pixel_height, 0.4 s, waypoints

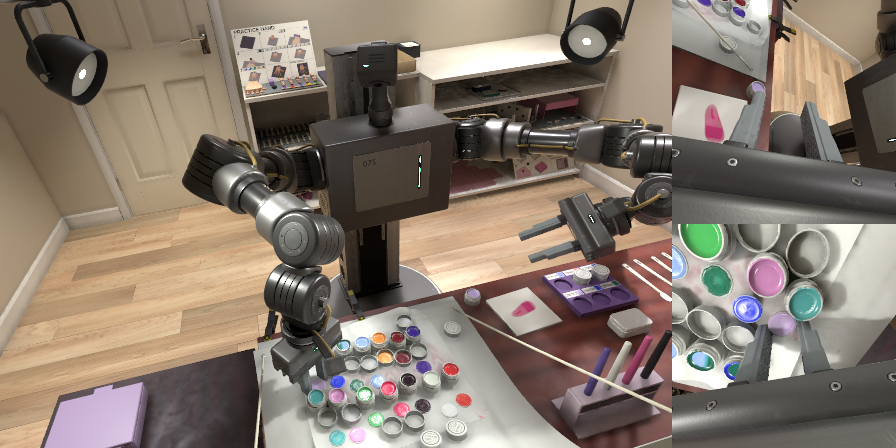R -88 609 419, 0 100 0, -68 0 -74, 27. L 326 495 603, -89 46 9, -11 -39 91, 37. Base. Camera 623, -5 57 82, 100 8 0

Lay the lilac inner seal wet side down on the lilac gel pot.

R313380011500500500500 L510244147528461547500 B500500500
